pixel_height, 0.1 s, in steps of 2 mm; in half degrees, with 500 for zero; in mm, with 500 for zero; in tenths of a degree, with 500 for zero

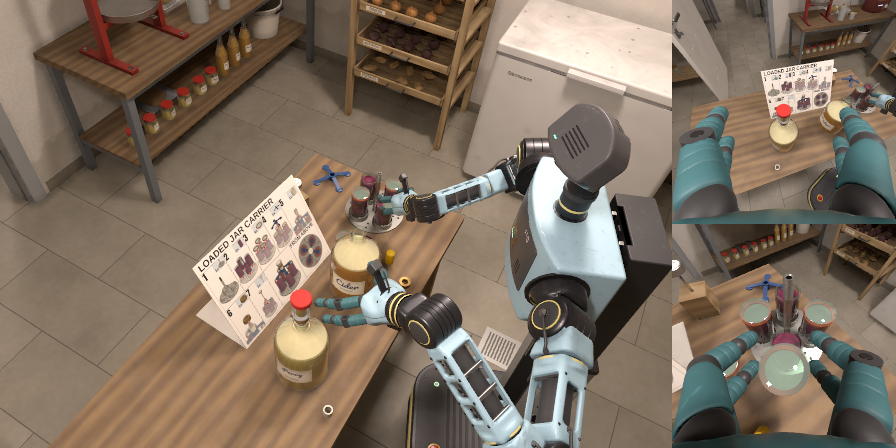R 221 1272 1196, -32 63 71, 91 0 41, 53, tips 19 -35 131, 19 35 131, -19 36 131, -19 -36 131. L 63 892 597, -54 57 61, 75 0 66, 112, tips 19 66 131, 19 -66 131, -19 -66 131, -19 66 131. Base. Camera 2198, 3 76 65, 100 -4 0

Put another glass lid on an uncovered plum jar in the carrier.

R386190463501502501499t500500500m500494500r500506499 L350291653500500500500 B500500500
